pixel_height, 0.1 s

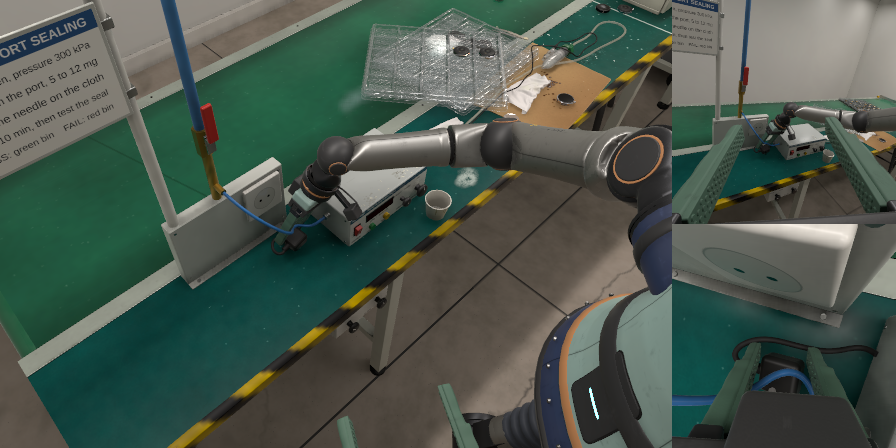R -89 858 664, -41 91 -2, 54 26 80, 45. L 56 465 159, -21 7 98, 94 -26 22, 80. Camera 901, 0 78 62, 100 -1 0

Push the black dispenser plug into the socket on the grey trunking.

R290232043491499505490 L397416436
